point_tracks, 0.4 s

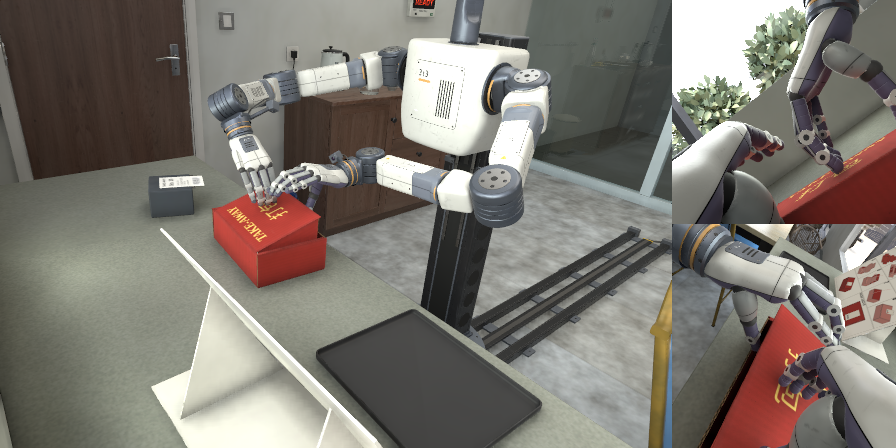R -168 -75 1124, 8 85 52, 50 42 -76, 64, tips 15 7 124, 21 85 125, 4 86 125, -12 86 122, -28 89 109. L -105 -46 1060, -63 78 -6, 54 49 68, 96, tips 15 12 123, 21 -104 125, 4 -106 125, -12 -106 122, -28 -103 103. Base. Camera 1366, 6 -90 -44
0: (255.5, 143.6, 1.062)
1: (257.3, 184.9, 1.156)
2: (270.9, 197.8, 1.092)
3: (0.015, 0.007, 0.124)
4: (0.021, 0.085, 0.125)
5: (0.004, 0.086, 0.125)
6: (-0.012, 0.086, 0.122)
7: (-0.028, 0.089, 0.109)
10: (322.0, 161.0, 1.068)
11: (303.4, 215.4, 1.100)
12: (271.7, 188.2, 1.021)
13: (0.015, 0.012, 0.123)
14: (0.021, -0.104, 0.125)
15: (0.004, -0.106, 0.125)
16: (-0.012, -0.106, 0.122)
17: (-0.028, -0.103, 0.103)
base: (0.000, 0.000, 0.000)

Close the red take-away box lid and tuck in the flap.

0: (264.1, 154.3, 1.085)
1: (260.7, 195.0, 1.175)
2: (274.3, 208.5, 1.110)
3: (0.015, 0.008, 0.124)
4: (0.021, 0.087, 0.125)
7: (-0.027, 0.088, 0.109)
10: (333.1, 153.7, 1.051)
11: (316.4, 209.2, 1.089)
12: (282.2, 183.1, 1.014)
13: (0.015, 0.007, 0.125)
14: (0.021, -0.105, 0.124)
15: (0.004, -0.105, 0.125)
16: (-0.012, -0.107, 0.122)
17: (-0.028, -0.105, 0.103)
